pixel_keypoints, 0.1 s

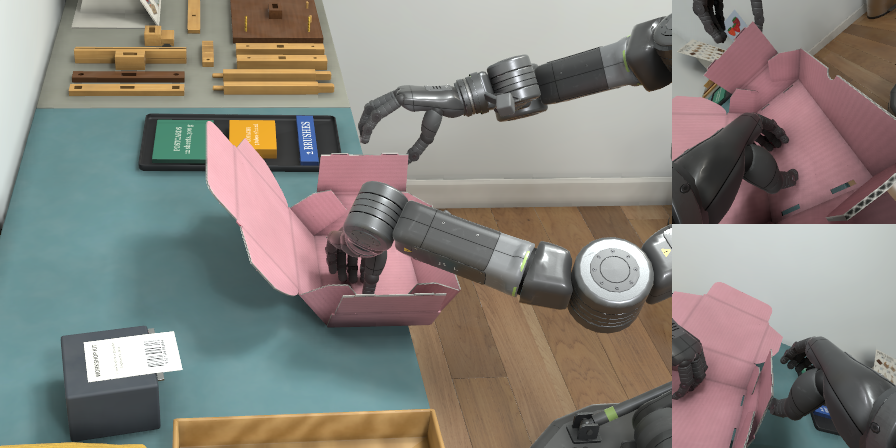R 78 -119 1632, -57 77 27, -82 -53 -23, 57, tips 14 12 125, 21 84 125, 4 83 125, -12 84 122, -27 87 109. L 41 94 1546, -6 83 55, 13 55 -82, 43, tips 14 -19 124, 21 -76 125, 4 -78 125, -12 -78 122, -28 -80 109. Base. Camera 1722, 5 -83 -55

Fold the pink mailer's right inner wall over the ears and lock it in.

R589293509571410502528371508t503497500i500501500m500502500r500502500l500501500 L533502503530621504523585502t501501500i500502500m500500500r500499500l500500500 B500500500
